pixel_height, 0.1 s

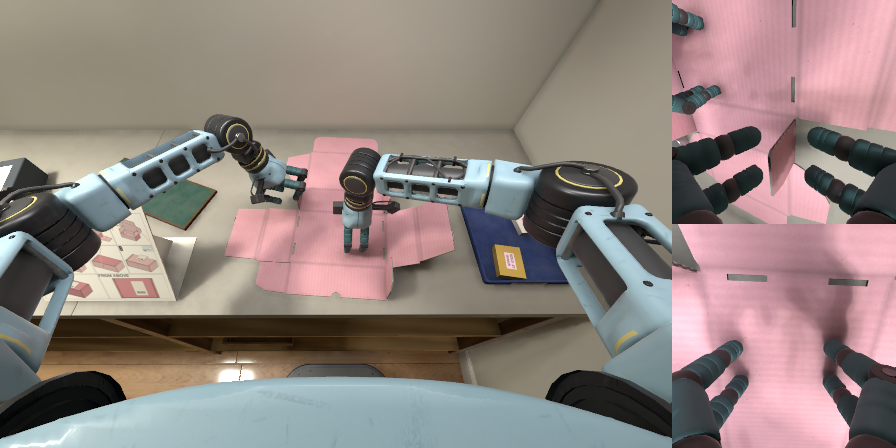R 47 588 343, 0 100 0, -1 0 -100, 71, tips 19 -44 131, 19 43 131, -19 46 131, -19 -43 131. L -111 541 421, 41 91 4, -91 41 8, 33, tips 19 25 109, 19 -25 110, -19 -25 109, -19 25 109. Base. Head 0 58. Camera 605, 0 85 53, 100 0 0

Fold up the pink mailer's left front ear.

R354234006500500500507t500497500i500504500m500501500r500496500 L279215057494500501501t500500500i500500500m500500500r500500501 B500500500
